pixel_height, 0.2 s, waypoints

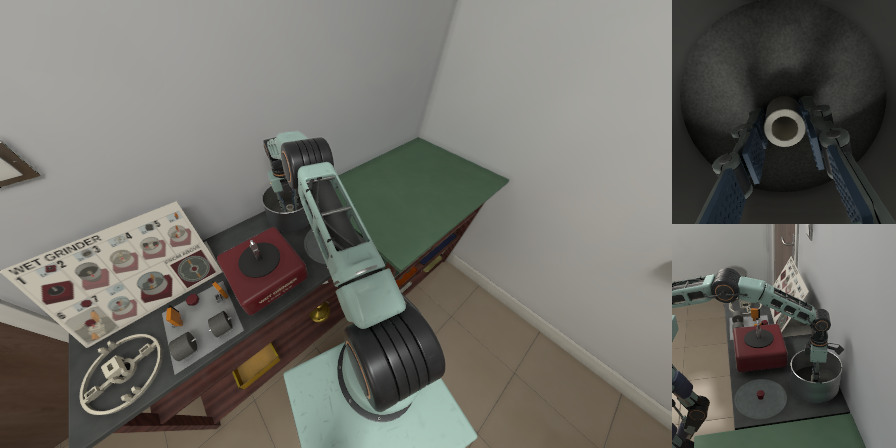R -197 670 690, 1 100 0, 91 -1 42, 33. Base. Camera 713, 0 75 67, 100 0 0

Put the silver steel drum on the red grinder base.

R289205052500500500467 B500500500
